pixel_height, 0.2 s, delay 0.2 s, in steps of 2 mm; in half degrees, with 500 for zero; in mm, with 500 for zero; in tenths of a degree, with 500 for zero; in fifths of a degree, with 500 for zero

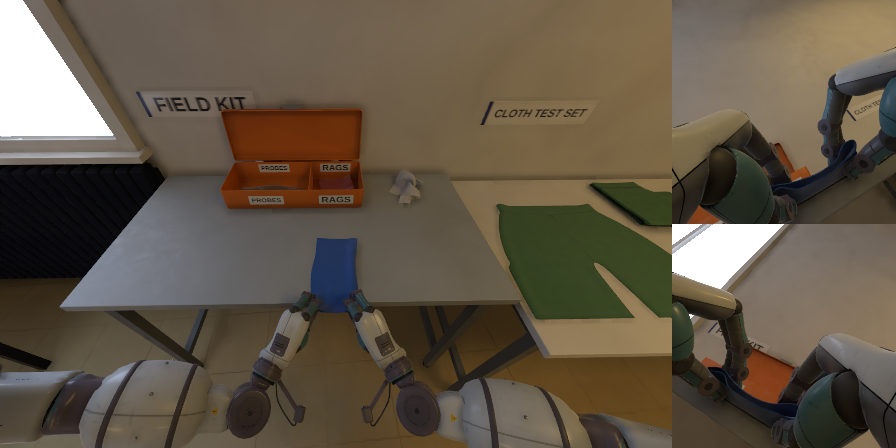R 39 613 301, -38 48 79, -21 -88 43, 0, tips 22 51 151, 29 70 154, 5 71 154. L -56 612 302, 37 47 80, -18 88 -43, 0, tips 22 -50 152, 29 -68 153, 6 -64 154. Base. Head 0 45. Camera 1447, 0 71 71, 100 0 0

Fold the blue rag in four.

R349303420493499500500t502518493i500487495m501492497 L314302421492500500501t502480492i499511495m500507496 B500500500
